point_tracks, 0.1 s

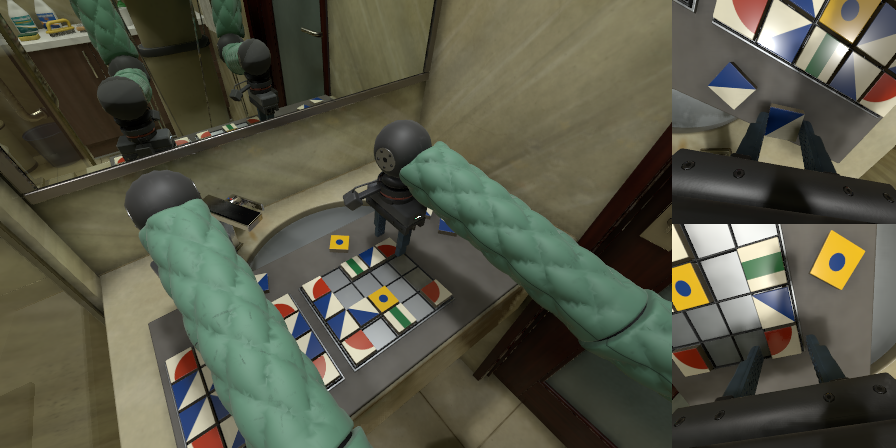R 110 32 619, 3 71 70, -55 -57 61, 54. L -215 122 543, 3 71 70, -66 55 -52, 39. Camera 510, -3 -71 -70
0: (395.3, 192.7, 0.535)
1: (401.4, 250.3, 0.596)
2: (377.5, 228.1, 0.641)
10: (189.7, 247.2, 0.459)
11: (199.8, 302.4, 0.528)
12: (228.3, 280.4, 0.559)

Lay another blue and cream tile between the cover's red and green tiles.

0: (403.2, 180.2, 0.539)
1: (408.6, 238.8, 0.600)
2: (384.3, 217.6, 0.645)
10: (200.0, 243.4, 0.446)
11: (209.9, 299.6, 0.516)
12: (237.1, 279.0, 0.544)
